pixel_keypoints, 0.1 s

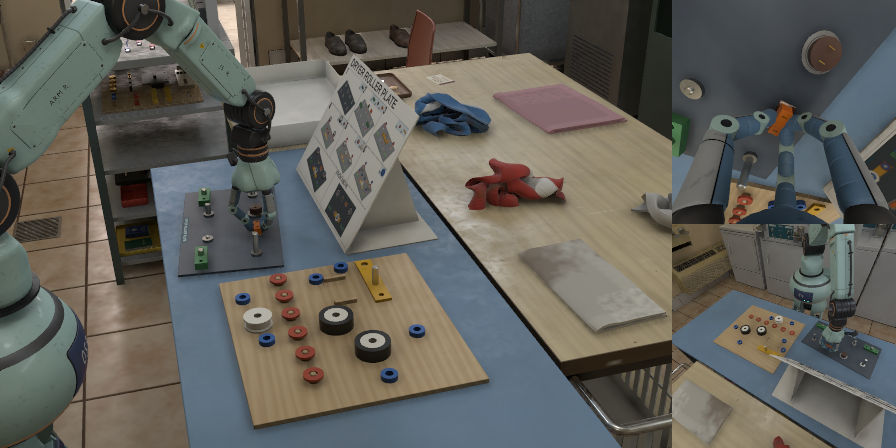R -154 1 1720, 3 88 47, 99 -8 8, 7, tips 0 -17 145, 5 7 143, -5 7 143. Base. Camera 1685, -4 -88 -47

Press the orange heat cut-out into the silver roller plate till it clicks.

R419419500419499500428498500t500513493i488491491m512491491 B500500500
